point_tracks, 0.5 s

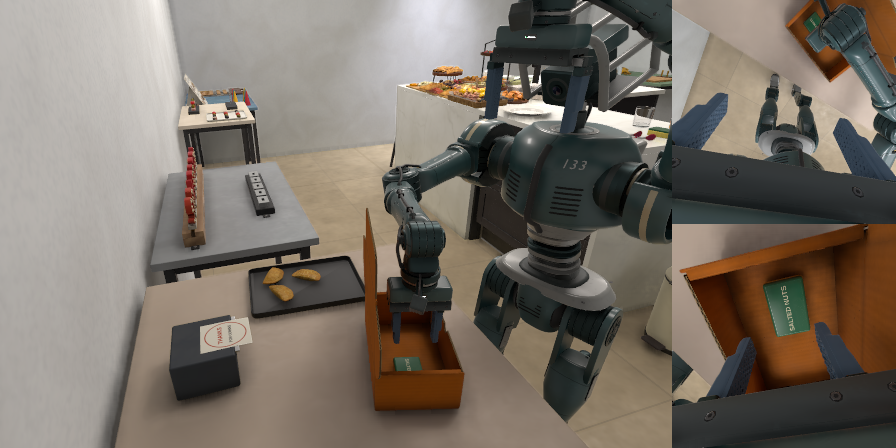R 153 214 804, 2 90 43, -100 3 -1, 62. L 277 -156 607, 3 90 44, -58 -34 74, 110. Base. Camera 657, -3 -90 -44
0: (418.4, 281.6, 0.753)
1: (435.6, 333.4, 0.805)
2: (393.0, 334.8, 0.804)
10: (541.7, 24.2, 0.555)
11: (488.2, 109.4, 0.655)
12: (570.8, 123.1, 0.559)
base: (0.000, 0.000, 0.000)

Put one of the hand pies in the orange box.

0: (418.2, 243.8, 0.836)
1: (432.2, 290.0, 0.898)
2: (396.9, 297.1, 0.878)
10: (541.7, 24.2, 0.555)
11: (488.2, 109.4, 0.655)
12: (570.7, 123.1, 0.559)
